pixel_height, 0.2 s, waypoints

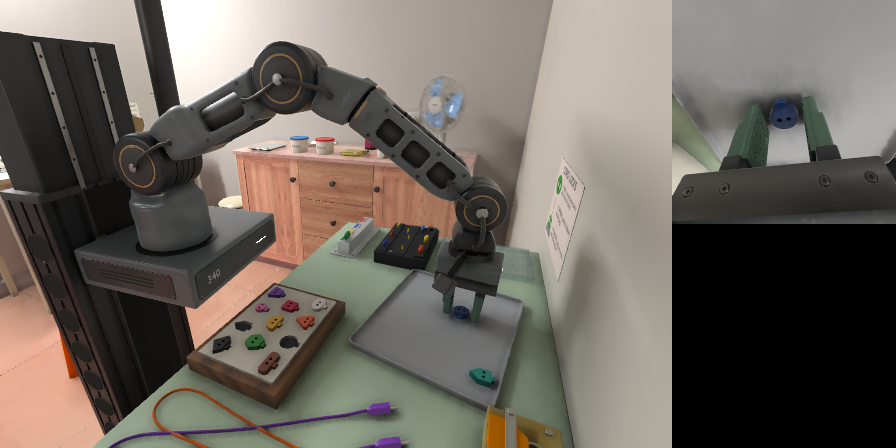R 212 355 470, 0 100 0, -87 0 50, 35. Base. Camera 377, -1 39 92, 100 2 0

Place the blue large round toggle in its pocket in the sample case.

R461306021500500500465 B500500500
